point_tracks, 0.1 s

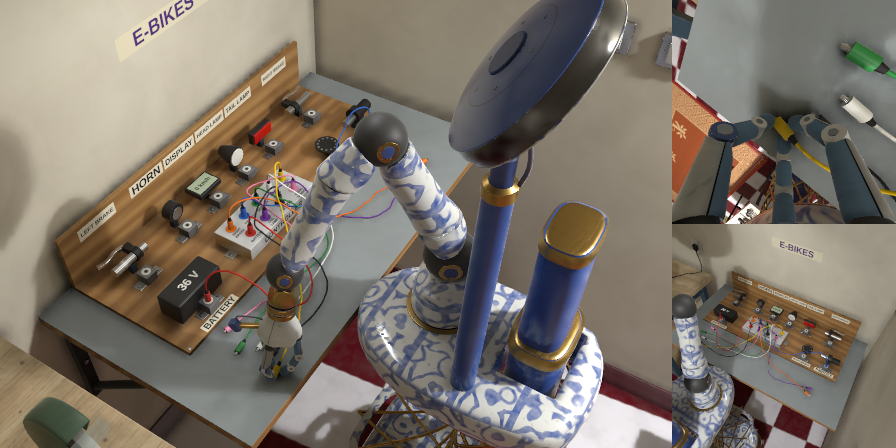R -126 303 1611, -11 84 53, 42 -44 79, 17, tips 0 -21 147, 12 7 147, -13 7 147. Base. Camera 1387, -1 -69 -72
0: (279.0, 323.4, 1.548)
1: (270.6, 373.1, 1.597)
2: (279.3, 362.7, 1.626)
3: (0.000, -0.021, 0.147)
4: (0.012, 0.007, 0.147)
5: (-0.013, 0.007, 0.147)
base: (0.000, 0.000, 0.000)

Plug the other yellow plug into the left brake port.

0: (278.9, 323.7, 1.548)
1: (272.5, 371.0, 1.603)
2: (277.4, 365.1, 1.620)
3: (0.000, -0.014, 0.144)
4: (0.006, 0.003, 0.143)
5: (-0.007, 0.004, 0.143)
